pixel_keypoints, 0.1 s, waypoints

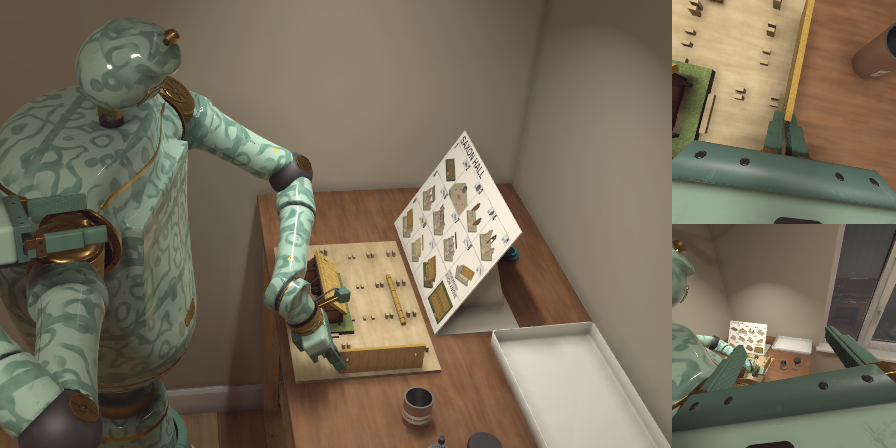R -317 -8 1128, 90 -15 42, 44 35 -82, 110. L 4 274 1772, 46 69 57, 15 57 -81, 6. Base. Camera 1276, 5 -82 -57

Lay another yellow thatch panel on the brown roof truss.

R153511501 L473645499502706500500696498 B500500499
